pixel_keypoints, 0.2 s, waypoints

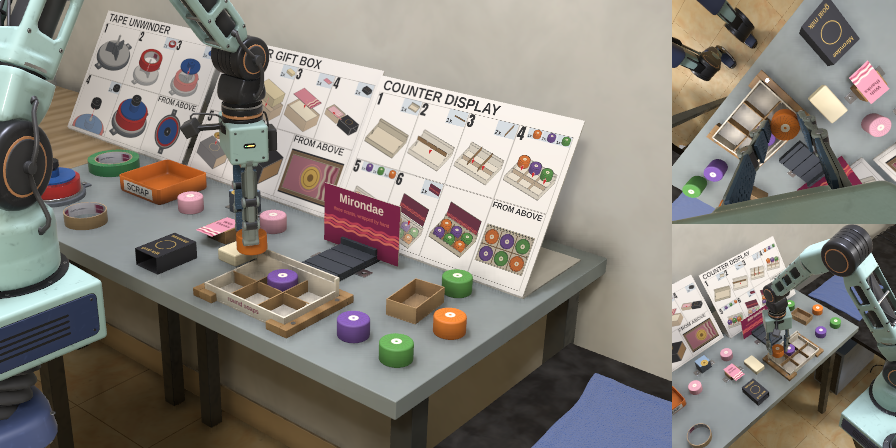R -145 2 1589, 0 91 41, -29 -39 87, 47. Base. Camera 739, 0 -92 -40

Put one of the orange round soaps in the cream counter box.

R412410501419524503411503498 B500500500
